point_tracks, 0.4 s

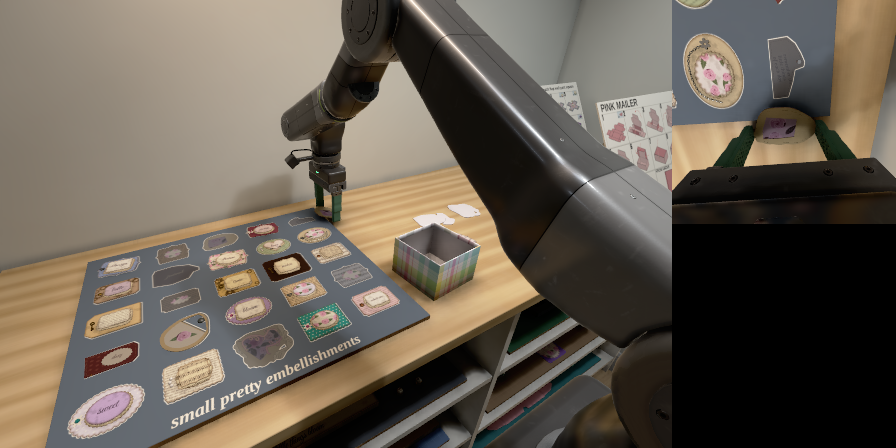R -21 -37 838, 1 87 49, -49 -42 76, 79. Base. Camera 403, -1 -87 -49
0: (325.6, 164.4, 0.779)
1: (336.2, 216.5, 0.800)
2: (318.2, 201.8, 0.876)
base: (0.000, 0.000, 0.000)

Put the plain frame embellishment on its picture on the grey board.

0: (325.3, 159.4, 0.773)
1: (335.8, 211.9, 0.794)
2: (318.0, 197.8, 0.868)
